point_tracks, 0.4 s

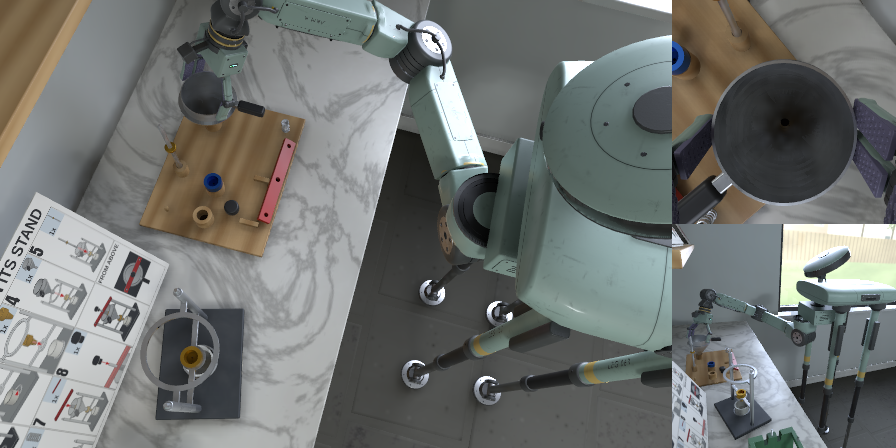R -257 -255 1055, -41 51 76, -58 -79 21, 100. Base. Camera 1045, 5 -34 -94
0: (219.9, 48.0, 0.964)
1: (221.4, 116.4, 1.043)
2: (189.4, 71.9, 1.068)
base: (0.000, 0.000, 0.000)

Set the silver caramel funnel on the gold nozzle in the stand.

0: (216.5, 33.0, 0.924)
1: (217.0, 103.3, 1.004)
2: (186.6, 61.4, 1.027)
